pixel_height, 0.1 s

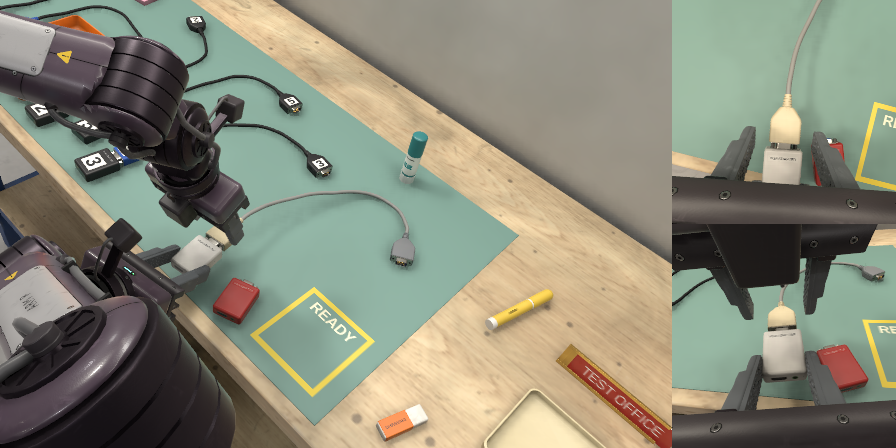R -99 628 473, 50 46 73, 83 0 -56, 41. L -67 598 524, 19 94 28, 83 0 -56, 55. Camera 684, 11 74 67, 99 -15 0

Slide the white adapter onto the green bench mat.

R193268057500497500490 L210210114500500500507
